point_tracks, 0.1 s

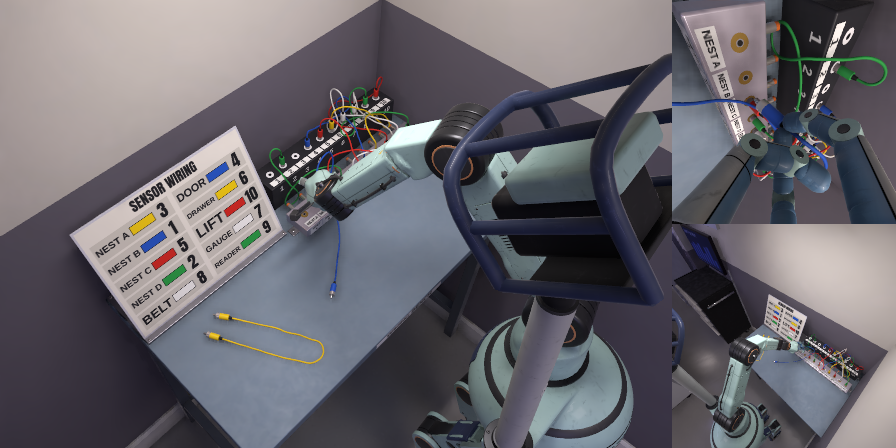R -46 -93 1457, -20 -16 97, -13 -97 -18, 15, tips 0 28 100, 8 3 143, -8 3 143. Base. Camera 1240, 0 -60 -80
0: (324.9, 190.3, 1.340)
1: (317.2, 192.3, 1.460)
2: (315.3, 178.5, 1.454)
3: (0.000, 0.028, 0.100)
4: (0.008, 0.003, 0.143)
5: (-0.008, 0.003, 0.143)
base: (0.000, 0.000, 0.000)

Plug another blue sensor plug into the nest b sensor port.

0: (324.3, 193.8, 1.368)
1: (315.8, 191.4, 1.486)
2: (314.8, 183.6, 1.482)
4: (-0.003, 0.004, 0.138)
5: (0.003, 0.002, 0.137)
